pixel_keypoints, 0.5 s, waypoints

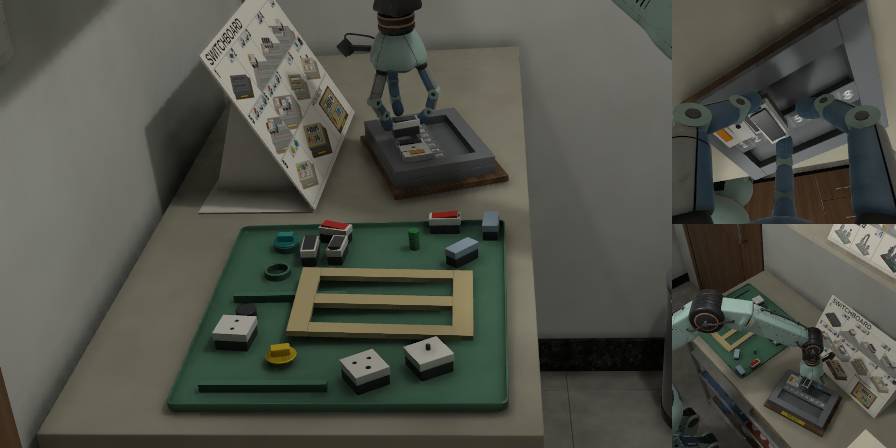R 109 -183 1866, 8 86 50, 74 -39 55, 41, tips 0 -32 147, 18 11 143, -28 17 146. Base. Camera 770, -9 -89 -45

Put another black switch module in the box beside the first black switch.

R561252508556361507575347503t500509497i501500500m508488496 B500500500
